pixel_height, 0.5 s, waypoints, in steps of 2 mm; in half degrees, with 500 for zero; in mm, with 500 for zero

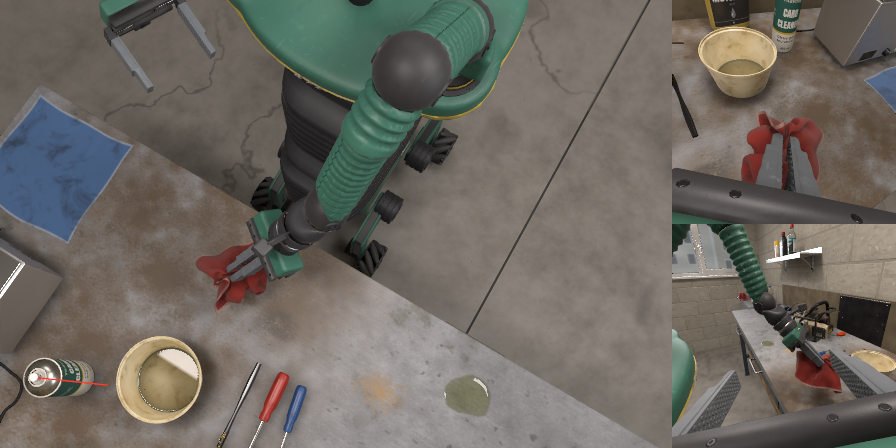R -263 1026 510, 57 21 -79, -77 -19 -60, 110. L -182 1205 197, -63 73 -26, -38 0 92, 7. Camera 2240, 0 97 23, 100 0 0

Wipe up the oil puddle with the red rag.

R177065607500500500500 L297304517501479500499
